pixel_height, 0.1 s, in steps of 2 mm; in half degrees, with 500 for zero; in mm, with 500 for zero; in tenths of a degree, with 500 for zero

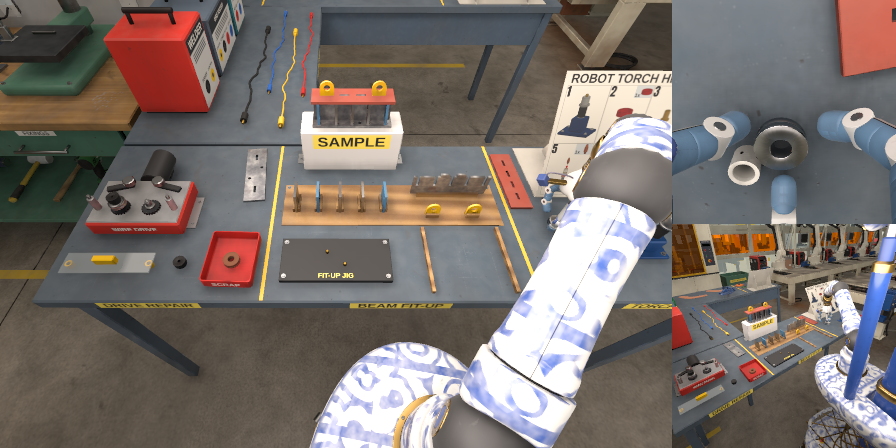R 542 642 491, 0 100 0, 66 0 75, 50, tips 0 -33 146, 29 16 147, -28 16 146. Base. Camera 1522, 0 81 59, 100 0 0

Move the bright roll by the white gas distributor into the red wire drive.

R556218438500500500501t500501500i500500500m500500500 B500500500
